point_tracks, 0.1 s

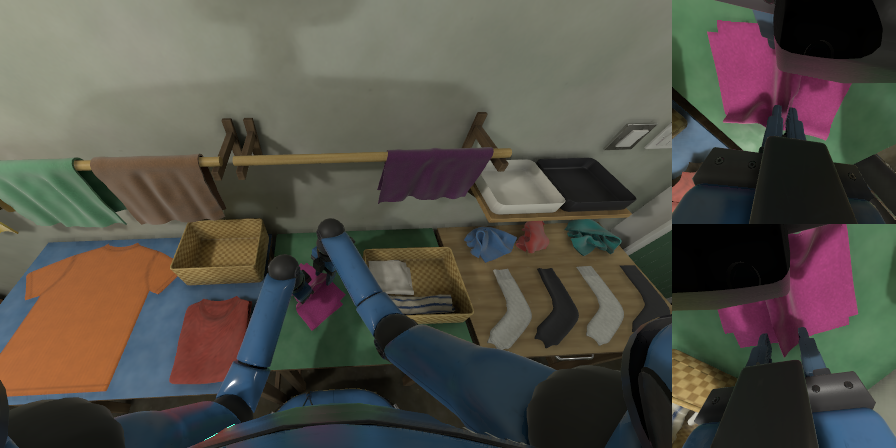R -39 178 880, -11 70 70, -72 -54 43, 40. L -106 230 835, 11 52 85, 72 55 -43, 9. Base. Head -3 52. Camera 1626, 0 -62 -78
0: (326.5, 253.3, 0.795)
1: (329.8, 280.8, 0.867)
2: (317.4, 269.6, 0.893)
10: (293.3, 281.8, 0.734)
11: (305.4, 297.1, 0.829)
12: (299.4, 291.1, 0.842)
base: (0.000, 0.000, 0.000)
head: (-0.053, 0.900)

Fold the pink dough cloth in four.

0: (326.5, 252.5, 0.792)
1: (329.8, 280.1, 0.863)
2: (317.3, 268.9, 0.889)
10: (293.1, 281.1, 0.730)
11: (307.8, 299.0, 0.820)
12: (296.8, 288.0, 0.843)
